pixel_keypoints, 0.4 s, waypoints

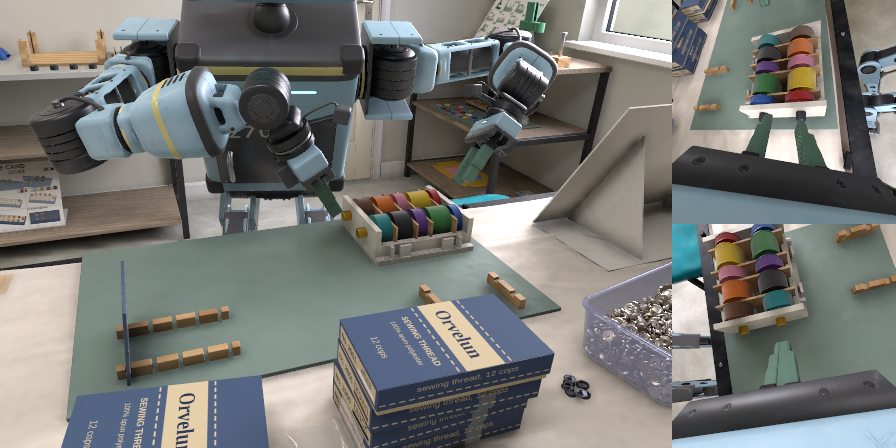R -5 -27 874, 45 72 53, 33 41 -85, 0. L 240 -89 1011, -55 83 -9, -19 -2 98, 32. Base. Camera 454, 2 -90 -44

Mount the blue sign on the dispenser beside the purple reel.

R460385499494469499498476499 L657338505619419509630416509 B500500500
